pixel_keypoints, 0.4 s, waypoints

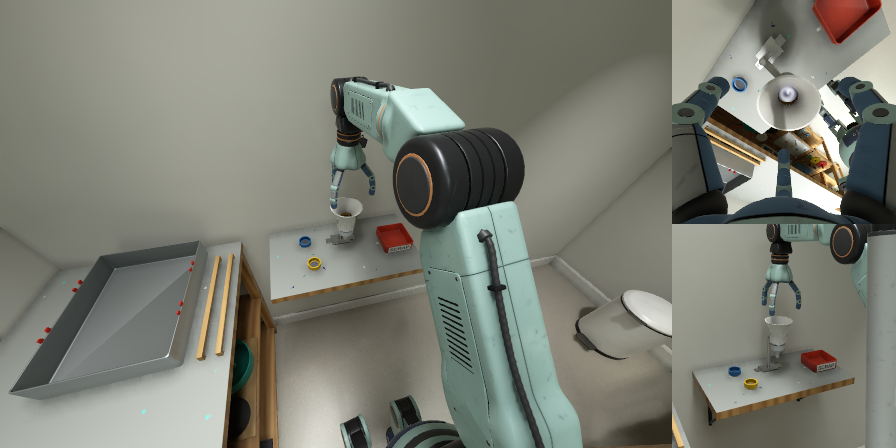R 32 -98 667, 1 73 68, 49 59 -64, 130, tips 0 -73 147, 63 36 147, -63 36 147. Camera 658, 0 -72 -69

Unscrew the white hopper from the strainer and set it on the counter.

R511398509499436503523472513t500501500i500500501m500500501
